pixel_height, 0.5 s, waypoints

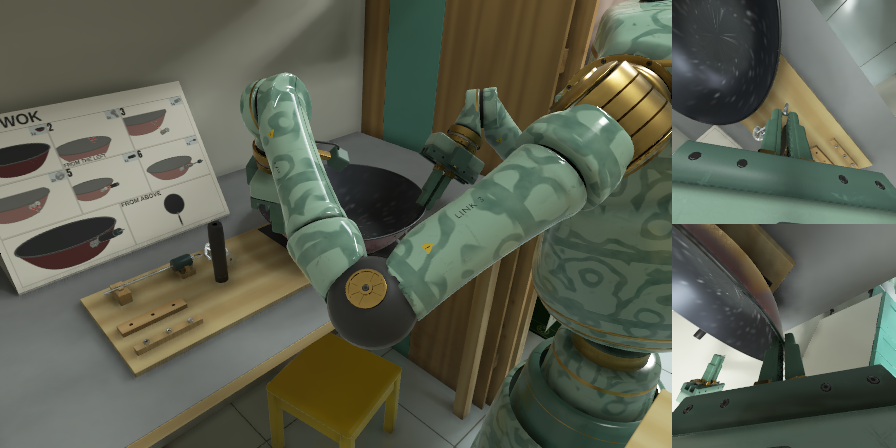R 173 438 845, -52 72 -46, 83 56 -6, 5. L -84 393 687, -5 96 27, -25 25 -94, 8. Base. Camera 537, 0 50 87, 100 -1 0

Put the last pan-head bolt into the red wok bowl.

R425201098500500500495 L381201150475555494492 B500500500
